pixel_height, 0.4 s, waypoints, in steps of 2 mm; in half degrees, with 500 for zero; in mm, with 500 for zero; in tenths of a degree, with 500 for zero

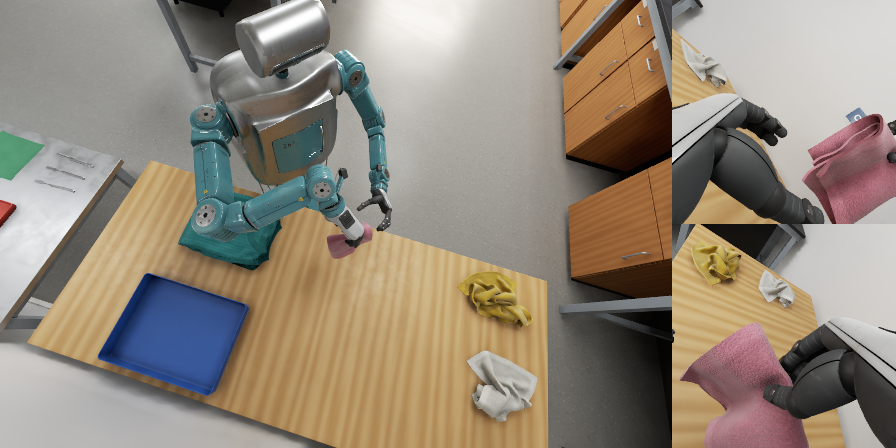R 90 735 249, 1 100 0, 71 -1 -70, 4, tips 19 41 123, 21 65 126, 5 56 127. L 188 863 365, -69 -21 -70, -71 0 70, 84, tips 15 3 124, 21 -96 126, 4 -96 126. Base. Camera 1887, 7 93 36, 100 -7 0

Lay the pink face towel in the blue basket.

R347235576500500500496t497515494i500497499m500489495 L372227517496526505499t500500500i500500500m500500500 B500500500
